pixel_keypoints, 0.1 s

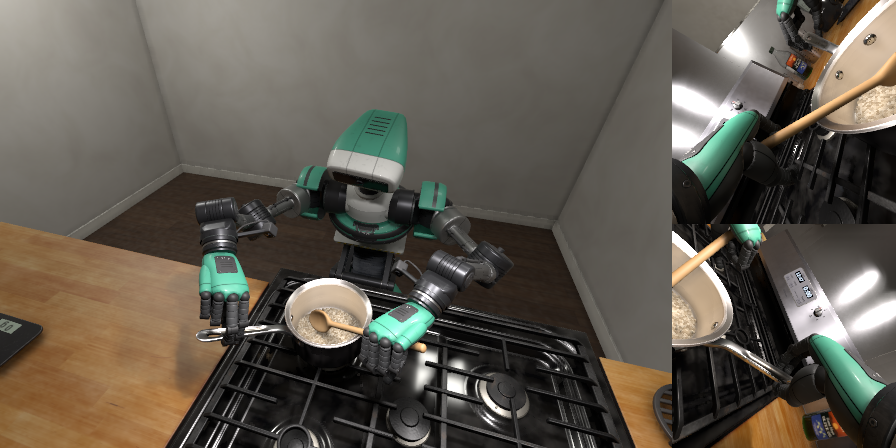R -185 189 567, -14 98 12, 52 18 -83, 16, tips 15 30 124, 23 61 125, 6 62 125, -10 42 58, -22 41 53. L 65 254 541, -21 98 6, 82 14 55, 8, tips 15 -18 124, 20 -43 66, 5 -40 64, -10 -37 59, -22 -37 55. Camera 627, 1 -82 -58

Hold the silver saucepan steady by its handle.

R400560500391656489394665511t501507499i499496499m500498499r499500500l500500500 L550626518542728510531731516t500500500i500501498m500500501r501499498l500500500
